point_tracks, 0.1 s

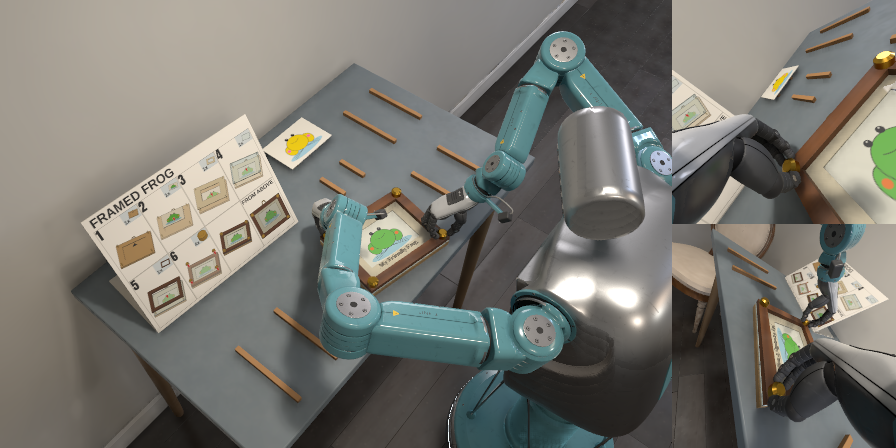R 250 18 1463, 2 60 80, -100 1 2, 18, tips 15 31 124, 24 63 125, 6 64 124. L -17 22 1462, 1 61 80, 50 69 -53, 17, tips 15 -30 124, 24 -62 125, 6 -63 125. Base. Camera 1234, -1 -60 -80
0: (448.8, 198.4, 1.367)
1: (450.3, 230.8, 1.462)
2: (434.0, 230.9, 1.463)
3: (0.015, 0.031, 0.124)
4: (0.024, 0.063, 0.125)
5: (0.006, 0.064, 0.124)
10: (326.7, 199.9, 1.367)
11: (331.7, 238.1, 1.453)
12: (323.9, 227.0, 1.472)
13: (0.015, -0.030, 0.124)
14: (0.024, -0.062, 0.125)
15: (0.006, -0.063, 0.125)
base: (0.000, 0.000, 0.000)

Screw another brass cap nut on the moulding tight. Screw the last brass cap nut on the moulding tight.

0: (448.7, 197.6, 1.366)
1: (446.4, 231.5, 1.460)
2: (436.7, 228.9, 1.465)
3: (0.017, 0.044, 0.120)
4: (0.022, 0.056, 0.123)
5: (0.006, 0.059, 0.123)
10: (326.3, 200.1, 1.366)
11: (328.2, 236.3, 1.456)
12: (326.4, 228.7, 1.469)
13: (0.014, -0.036, 0.123)
14: (0.023, -0.057, 0.124)
15: (0.006, -0.059, 0.123)
